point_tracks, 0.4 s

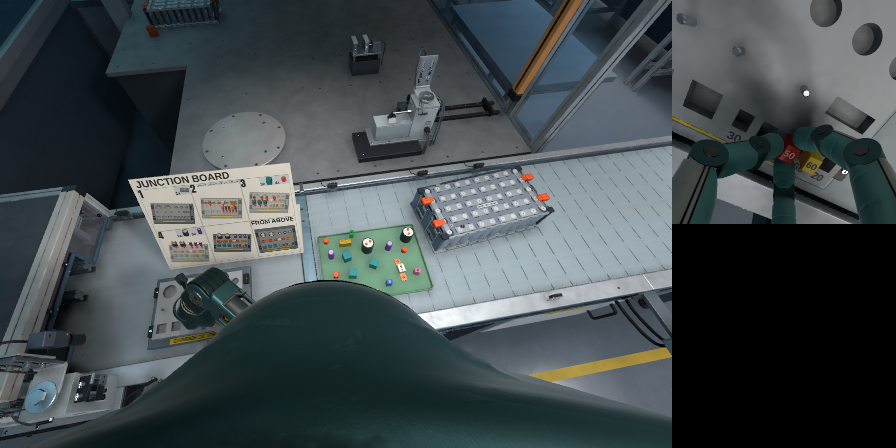R -325 256 768, 1 50 87, 98 -16 8, 13, tips 0 -10 150, 16 9 153, -15 8 153. Base. Camera 844, 0 -50 -87
0: (196.9, 306.1, 0.664)
1: (209.8, 317.8, 0.766)
2: (222.1, 315.6, 0.769)
3: (0.000, -0.010, 0.150)
4: (0.016, 0.009, 0.153)
5: (-0.015, 0.008, 0.153)
base: (0.000, 0.000, 0.000)

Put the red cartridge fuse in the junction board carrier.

0: (196.5, 306.0, 0.663)
1: (208.1, 318.1, 0.765)
2: (223.5, 315.2, 0.769)
3: (0.000, -0.017, 0.151)
4: (0.020, 0.011, 0.153)
5: (-0.019, 0.011, 0.153)
